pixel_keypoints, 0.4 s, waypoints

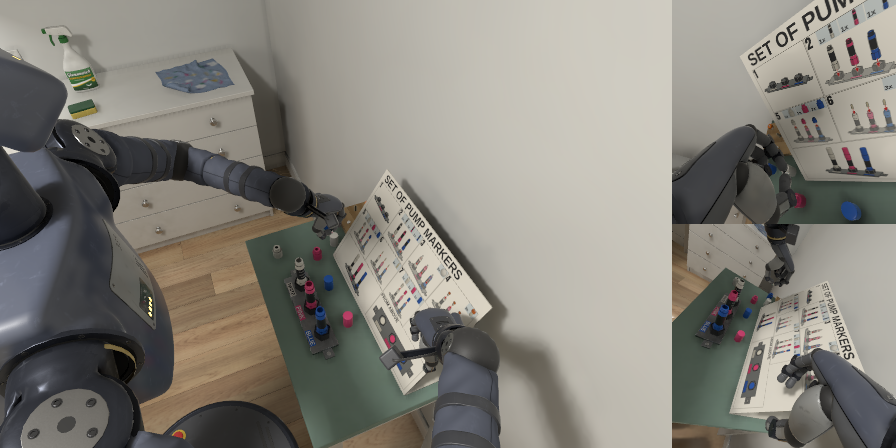R 160 231 772, 3 68 73, -8 -73 68, 45, tips 15 16 124, 23 77 125, 6 77 125, -10 40 66, -22 40 60. L -12 20 1045, 3 68 73, -65 57 -50, 0, tips 18 -35 106, 19 -54 108, 6 -45 65, -10 -42 58, -22 -41 53. Camera 929, -3 -68 -73

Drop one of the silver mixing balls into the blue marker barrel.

R595636500t500500500i500500500m500500500r500500500l500500499 L481531396479588403488577407t500497498i501504498m500500500r500500500l500500501
